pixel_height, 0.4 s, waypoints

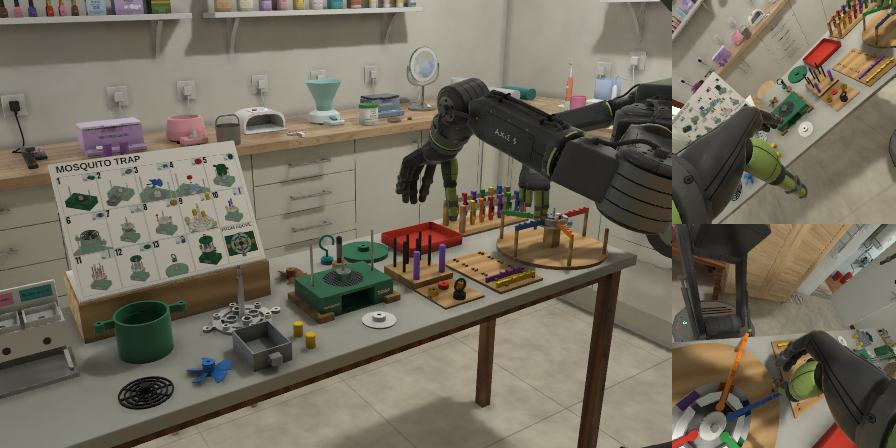R 520 521 1536, 1 100 0, -22 0 -98, 16, tips 15 31 125, 24 62 125, 7 62 125, -10 40 66, -21 39 59. L 169 336 1048, 1 100 0, 36 0 -93, 96, tips 15 12 123, 21 -106 124, 4 -106 125, -13 -107 122, -28 -104 102. Base. Camera 646, -1 33 94, 100 2 0

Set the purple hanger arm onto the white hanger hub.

R531216126501580500499t499499500i500500500m500500500l500500500 L434204311
